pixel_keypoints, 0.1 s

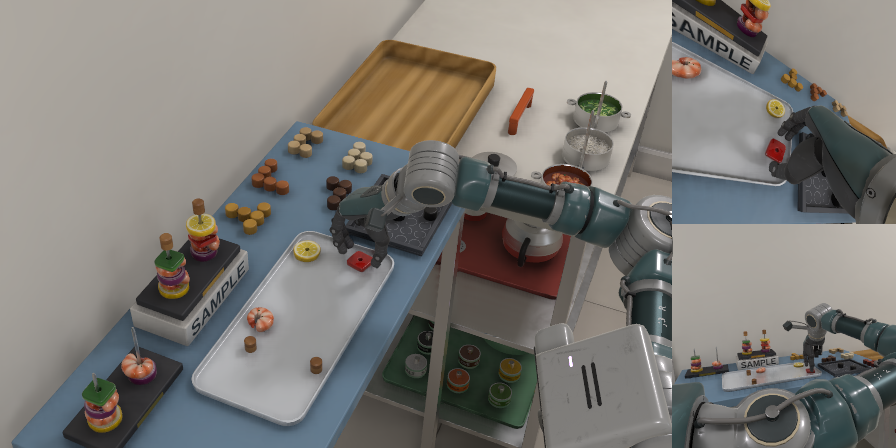R 38 43 1377, -1 75 66, -78 -42 47, 43, tips 15 18 125, 24 75 126, 6 76 126, -10 40 66, -22 39 60. Base. Camera 957, 0 -76 -65

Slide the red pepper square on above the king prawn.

R526459506540561505507534506t500500500i500500500m500499500r500500500l500500500 B500500500
